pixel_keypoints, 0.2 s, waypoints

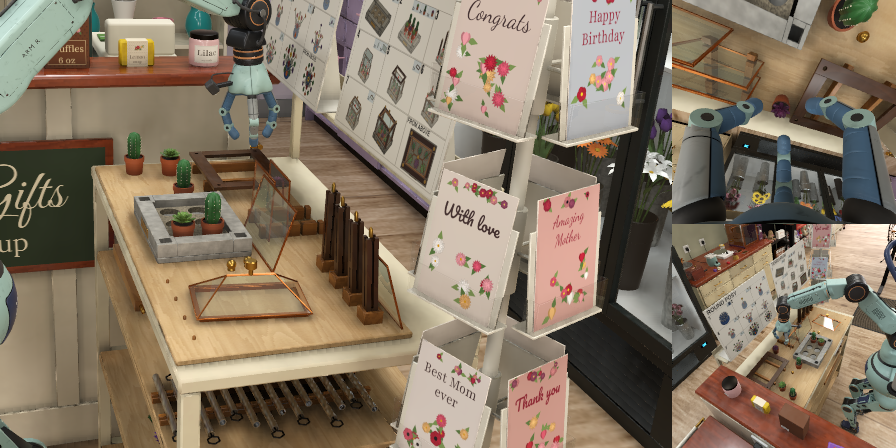R -171 -183 1985, 1 92 40, -18 -39 90, 56, tips 0 -36 147, 31 18 147, -31 18 147. Base. Camera 1617, 7 -92 -38

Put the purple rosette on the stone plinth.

R418292522424385522418365523t500500500i500500500m500501500 B500500500
